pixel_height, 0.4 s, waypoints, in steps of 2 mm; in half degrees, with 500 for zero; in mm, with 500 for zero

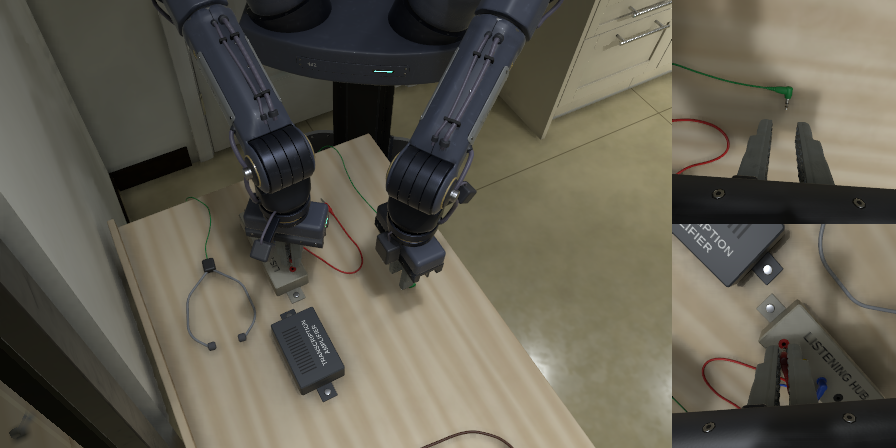R -71 802 499, 0 100 -1, -98 0 19, 7. L 97 812 475, -2 100 0, 45 1 -89, 20. Camera 1667, 0 82 57, 100 0 0

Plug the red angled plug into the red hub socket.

R290256432500500500493 L400278420500499498500
